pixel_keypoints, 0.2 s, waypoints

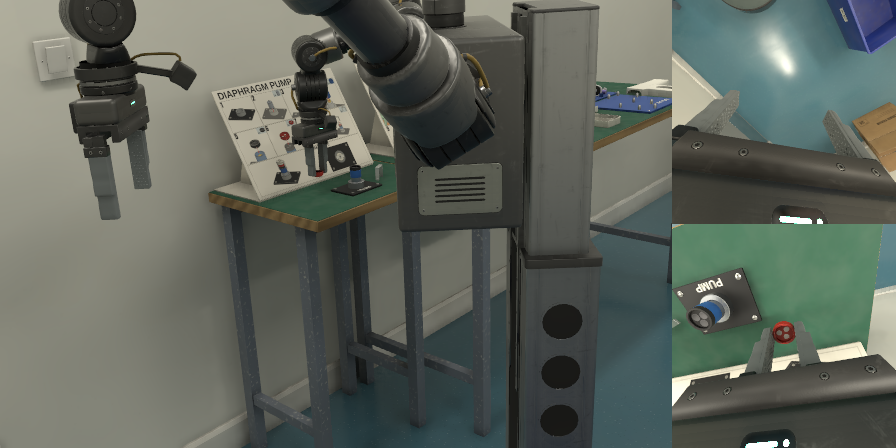R -46 -135 1909, 7 94 33, -72 28 -64, 28. L -249 -37 913, 7 94 33, -6 33 -94, 110. Base. Camera 563, -7 -94 -33

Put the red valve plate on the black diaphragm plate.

R485340502492409497486412507 L274303499 B500500500
